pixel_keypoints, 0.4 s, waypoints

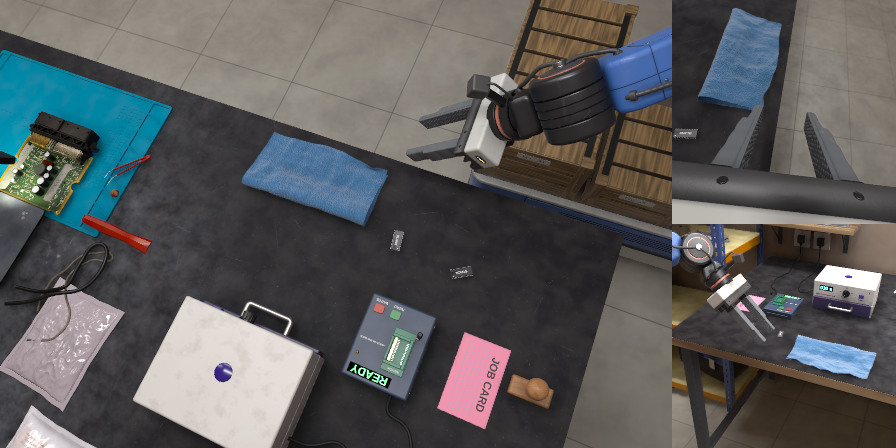R 143 -142 911, -55 3 84, 37 -88 28, 54. Camera 1694, -13 -35 -93

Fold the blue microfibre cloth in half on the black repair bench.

R652341466578422457608307482
